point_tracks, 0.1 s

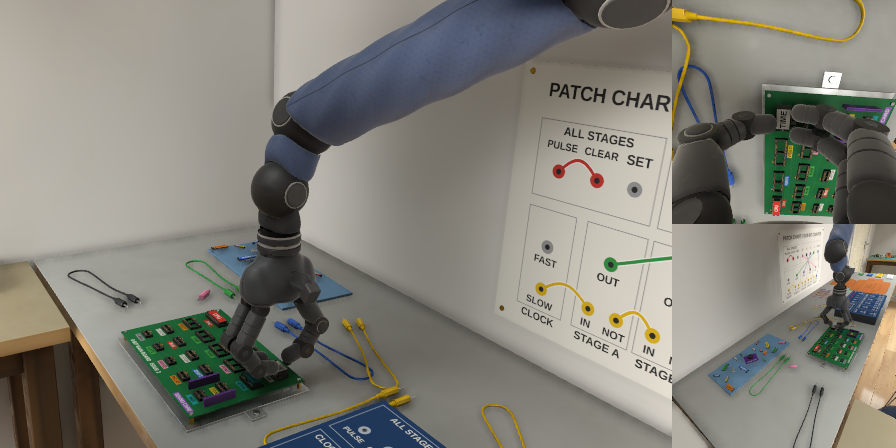R -85 206 924, -4 95 29, -81 14 -57, 15, tips 0 -20 157, 15 18 158, -15 18 158. Camera 507, 4 -95 -30
0: (277.4, 288.4, 0.889)
1: (286.6, 361.8, 0.934)
2: (265.5, 368.3, 0.914)
3: (0.000, -0.020, 0.157)
4: (0.015, 0.018, 0.158)
5: (-0.015, 0.018, 0.158)

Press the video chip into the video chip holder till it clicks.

0: (278.2, 280.3, 0.894)
1: (287.9, 353.4, 0.941)
2: (265.5, 360.3, 0.918)
3: (0.000, -0.021, 0.158)
4: (0.015, 0.020, 0.160)
5: (-0.015, 0.019, 0.159)
